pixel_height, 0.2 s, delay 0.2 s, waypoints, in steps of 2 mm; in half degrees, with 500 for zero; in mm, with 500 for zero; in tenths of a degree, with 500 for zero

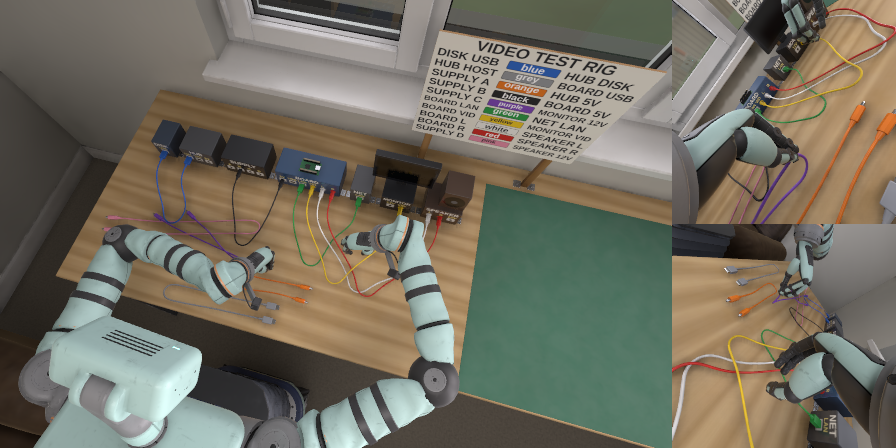R 45 943 309, 2 100 6, -97 0 26, 20, tips 13 23 104, 20 56 105, 6 56 106. L -187 962 276, 2 100 5, -52 5 -85, 0, tips 13 -34 105, 20 -38 104, 6 -40 106. Base. Camera 1792, -1 93 38, 100 1 0

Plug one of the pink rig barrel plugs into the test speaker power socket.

R356250424500500500501t500499500i500500500m500501500 L257257449516500496501t501487496i499502499m498506497 B499501500
